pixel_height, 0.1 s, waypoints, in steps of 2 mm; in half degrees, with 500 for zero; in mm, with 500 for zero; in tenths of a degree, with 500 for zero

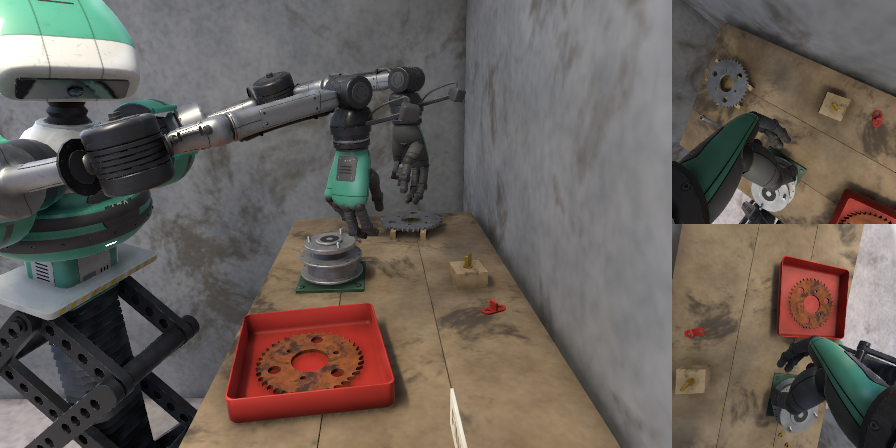R 49 255 779, 31 77 55, -39 63 -67, 35, tips 15 22 124, 24 72 125, 7 72 125, -10 40 66, -22 39 60. L 129 251 912, -32 77 -55, -39 -64 -66, 35, tips 15 -22 124, 24 -72 126, 6 -72 125, -10 -40 67, -21 -39 60. Base. Camera 1249, -2 32 95, 100 7 0

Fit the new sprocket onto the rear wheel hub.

R375216497500500499501t500500500i500500500m500499500r500500500l501500499 L409191499500499500499t500500500i500500500m500501500r499500500l500500500 B500500500
